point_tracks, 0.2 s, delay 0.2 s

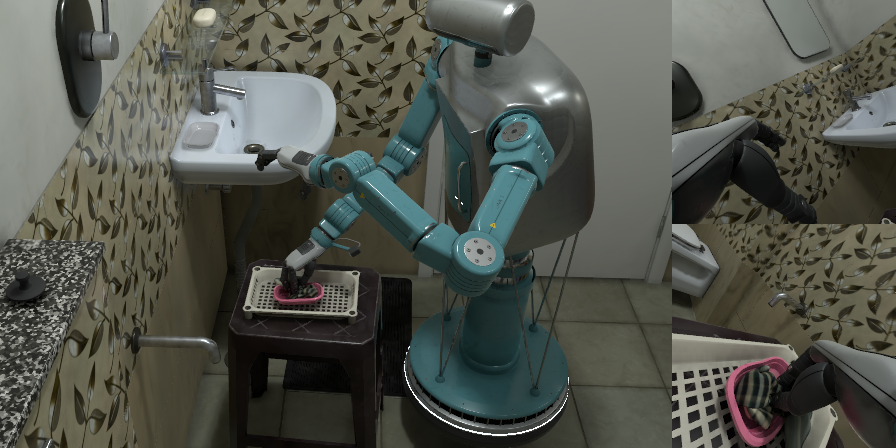R -104 167 1975, -19 86 47, -84 10 -53, 0, tips 13 36 125, 22 49 125, 5 49 126. L -108 -94 1629, -34 41 85, 77 64 0, 91, tips 15 6 124, 21 -100 126, 4 -100 126. Base. Camera 1849, 1 -82 -58
0: (301.9, 248.8, 1.919)
1: (297.2, 288.3, 1.981)
2: (290.3, 289.4, 1.970)
3: (0.013, 0.036, 0.125)
4: (0.022, 0.049, 0.125)
5: (0.005, 0.049, 0.126)
10: (300.6, 150.1, 1.527)
11: (303.8, 194.9, 1.629)
12: (262.8, 161.2, 1.629)
13: (0.015, 0.006, 0.124)
14: (0.021, -0.100, 0.126)
15: (0.004, -0.100, 0.126)
base: (0.000, 0.000, 0.000)

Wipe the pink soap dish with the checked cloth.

0: (324.0, 251.3, 1.914)
1: (318.8, 290.7, 1.977)
2: (311.9, 291.9, 1.966)
3: (0.019, 0.074, 0.107)
4: (0.018, 0.025, 0.113)
5: (0.005, 0.037, 0.119)
10: (300.4, 150.1, 1.527)
11: (303.6, 194.9, 1.629)
12: (262.7, 161.3, 1.629)
13: (0.015, 0.005, 0.124)
14: (0.021, -0.099, 0.126)
